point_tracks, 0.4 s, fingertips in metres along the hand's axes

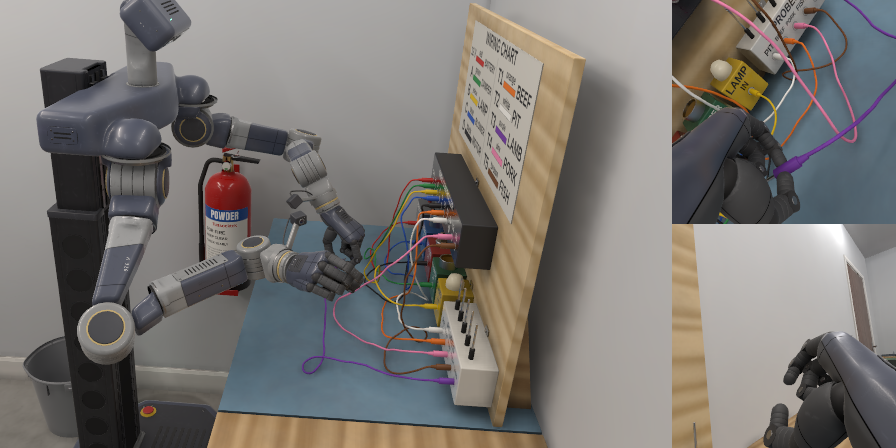R 47 109 1089, 89 45 -7, 9 -32 -94, 11, tips 18 28 106, 18 65 108, 6 43 74, -10 40 66, -21 39 60. L 13 98 1443, -8 90 43, -87 -27 41, 0, tips 18 -36 105, 19 -56 107, 6 -45 62, -10 -43 55, -22 -42 50. Base. Camera 786, 7 -91 -41
0: (301.2, 254.2, 1.097)
1: (360.9, 287.3, 1.104)
2: (363.3, 283.2, 1.075)
3 thumb: (0.018, 0.028, 0.106)
4 index: (0.018, 0.065, 0.108)
5 middle: (0.006, 0.043, 0.074)
6 ring: (-0.010, 0.040, 0.066)
7 little: (-0.021, 0.039, 0.060)
10: (345.2, 218.3, 1.392)
11: (336.9, 263.8, 1.447)
12: (344.5, 266.4, 1.439)
13 thumb: (0.018, -0.036, 0.105)
14 index: (0.019, -0.056, 0.107)
15 middle: (0.006, -0.045, 0.062)
16 ring: (-0.010, -0.043, 0.055)
17 little: (-0.022, -0.042, 0.050)
base: (0.000, 0.000, 0.000)

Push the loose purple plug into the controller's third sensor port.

0: (298.5, 238.8, 1.180)
1: (353.9, 268.5, 1.196)
2: (357.1, 264.3, 1.167)
5 middle: (0.006, 0.043, 0.075)
10: (366.7, 204.2, 1.381)
11: (358.2, 250.2, 1.438)
12: (364.4, 253.6, 1.425)
13 thumb: (0.020, -0.049, 0.097)
14 index: (0.022, -0.042, 0.098)
16 ring: (-0.010, -0.044, 0.055)
17 little: (-0.021, -0.041, 0.051)
